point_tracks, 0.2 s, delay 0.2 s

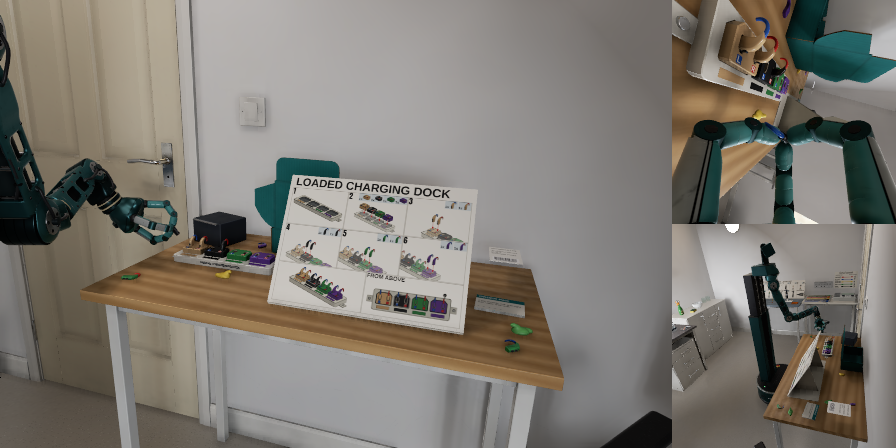R -415 12 1174, 93 33 16, 36 -77 -53, 9, tips 0 -13 136, 11 6 135, -11 6 135. Base. Camera 446, 3 -96 -27
0: (127.1, 212.4, 1.154)
1: (172.9, 232.1, 1.182)
2: (174.9, 223.5, 1.166)
3: (0.000, -0.013, 0.136)
4: (0.011, 0.006, 0.135)
5: (-0.011, 0.006, 0.135)
base: (0.000, 0.000, 0.000)

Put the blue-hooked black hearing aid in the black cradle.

0: (151.2, 200.1, 1.198)
1: (188.1, 228.1, 1.204)
2: (188.3, 224.7, 1.187)
3: (0.000, -0.010, 0.133)
4: (0.008, 0.002, 0.133)
5: (-0.009, 0.005, 0.134)
